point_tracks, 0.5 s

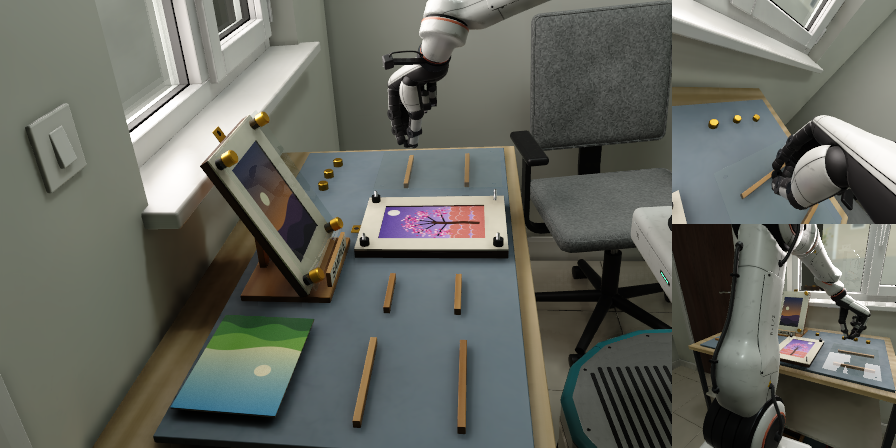R 159 -189 1435, 9 88 46, -33 -41 85, 5, tips 21 52 176, 35 83 179, 9 75 177, -14 61 80, -31 59 72. Base. Camera 632, -10 -88 -47
0: (406.4, 81.2, 1.380)
1: (411.2, 137.4, 1.425)
2: (406.3, 134.0, 1.446)
3: (0.021, 0.052, 0.176)
4: (0.035, 0.083, 0.179)
5: (0.009, 0.075, 0.177)
6: (-0.014, 0.061, 0.080)
7: (-0.031, 0.059, 0.072)
base: (0.000, 0.000, 0.000)

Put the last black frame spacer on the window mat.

0: (451.1, 90.5, 1.294)
1: (455.1, 149.8, 1.339)
2: (450.3, 146.8, 1.356)
3: (0.023, 0.061, 0.174)
4: (0.032, 0.073, 0.176)
5: (0.009, 0.076, 0.178)
6: (-0.014, 0.061, 0.079)
7: (-0.030, 0.059, 0.072)
